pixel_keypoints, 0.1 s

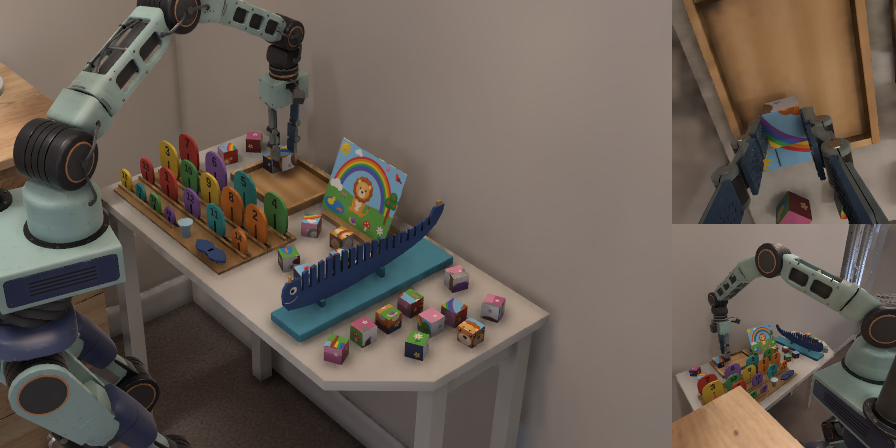R -118 -172 2486, -3 83 55, -76 34 -55, 35. Base. Camera 1312, 1 -83 -55

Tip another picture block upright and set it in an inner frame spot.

R447325504455390503439399505
